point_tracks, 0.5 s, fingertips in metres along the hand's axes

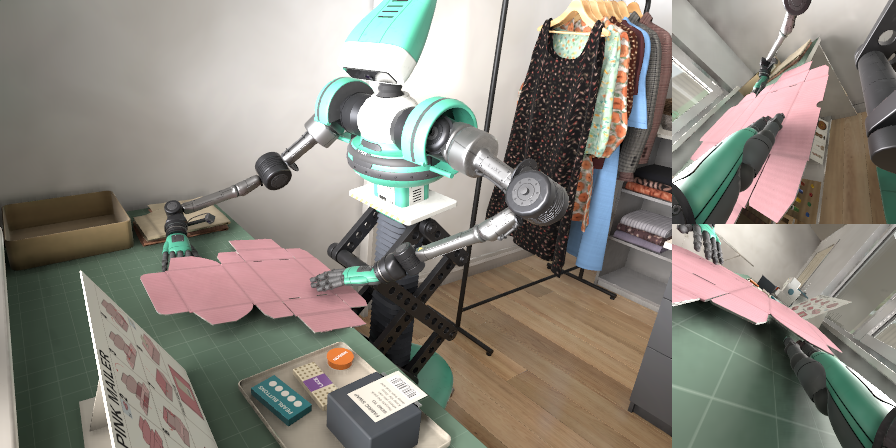R -424 158 1439, 9 100 2, 30 -1 -95, 30, tips 55 104 74, 27 144 97, 5 153 102, -18 144 97, -40 123 85. L 33 202 1333, -28 85 45, 89 40 -20, 30, tips 55 -104 74, 27 -143 97, 4 -154 101, -18 -143 100, -40 -120 88. Base. Camera 1440, 3 -92 -39
0: (181.5, 236.6, 1.437)
1: (185.5, 277.9, 1.463)
2: (185.8, 279.5, 1.415)
3 thumb: (0.055, 0.104, 0.074)
4 index: (0.027, 0.144, 0.097)
5 middle: (0.005, 0.153, 0.102)
6 ring: (-0.018, 0.144, 0.097)
7 little: (-0.040, 0.123, 0.085)
10: (361.3, 262.7, 1.279)
11: (356.1, 303.9, 1.328)
12: (339.2, 295.8, 1.338)
13 thumb: (0.055, -0.104, 0.074)
14 index: (0.027, -0.143, 0.097)
15 middle: (0.004, -0.154, 0.101)
16 ring: (-0.018, -0.143, 0.100)
17 little: (-0.040, -0.120, 0.088)
base: (0.000, 0.000, 0.000)

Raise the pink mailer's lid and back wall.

0: (180.7, 237.8, 1.438)
1: (184.8, 279.3, 1.462)
2: (185.2, 280.6, 1.414)
4 index: (0.027, 0.144, 0.096)
6 ring: (-0.018, 0.144, 0.098)
10: (346.5, 276.8, 1.257)
11: (341.8, 318.3, 1.306)
12: (323.9, 311.4, 1.310)
14 index: (0.027, -0.143, 0.096)
15 middle: (0.004, -0.153, 0.102)
16 ring: (-0.018, -0.146, 0.097)
17 little: (-0.040, -0.122, 0.085)
